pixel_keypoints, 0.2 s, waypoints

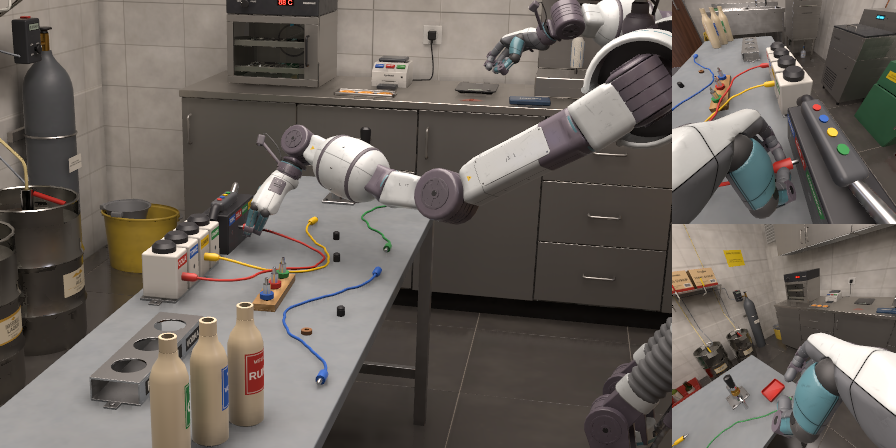R 429 -419 2847, -64 77 6, -25 -29 92, 14, tips 24 34 133, 26 82 135, 9 54 93. L -214 20 2559, -41 76 50, 17 -47 87, 3, tips 26 -40 133, 27 -70 135, 9 -56 79. Base. Camera 1586, 1 -96 -28

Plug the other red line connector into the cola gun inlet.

R681222500656275499650271501i500501500m500500500 L431454500413508499411513501t504478489i504519489m500500500 B500500500
